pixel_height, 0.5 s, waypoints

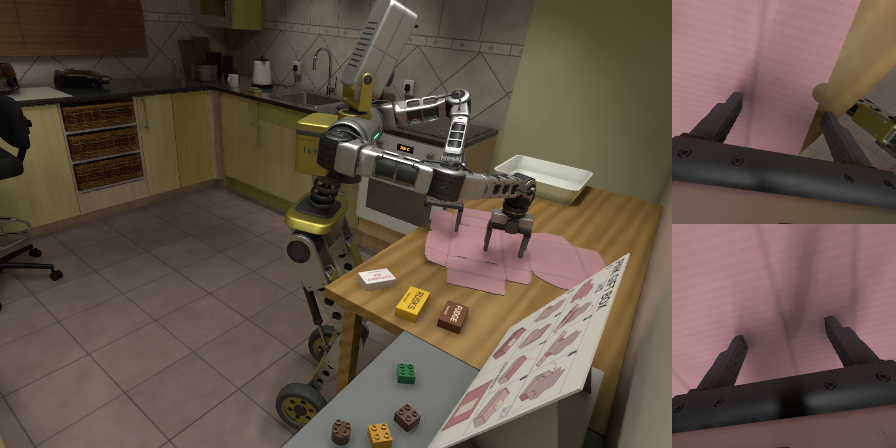R 548 596 1107, 0 100 0, 95 0 -30, 89. L 385 586 1235, 4 100 -1, -95 4 30, 90. Base. Camera 611, 3 44 90, 100 -7 0

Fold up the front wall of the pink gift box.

R501252005500500501501 L442226019500500500500 B500500500
